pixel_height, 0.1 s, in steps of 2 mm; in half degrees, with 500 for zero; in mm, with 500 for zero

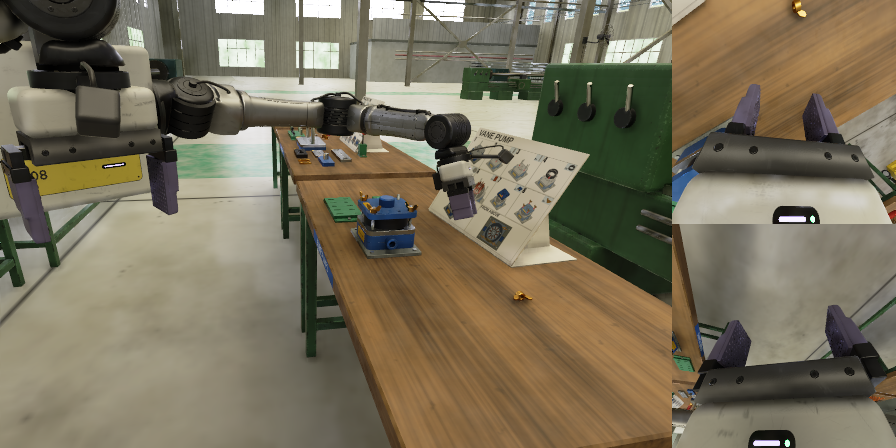R -203 125 350, 0 100 0, -72 0 -70, 94. L 279 282 824, 24 92 -32, -43 -20 -88, 54. Camera 1256, 1 36 93, 100 -2 0

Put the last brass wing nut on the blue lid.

R104208566500500500500 L490226478499521485500
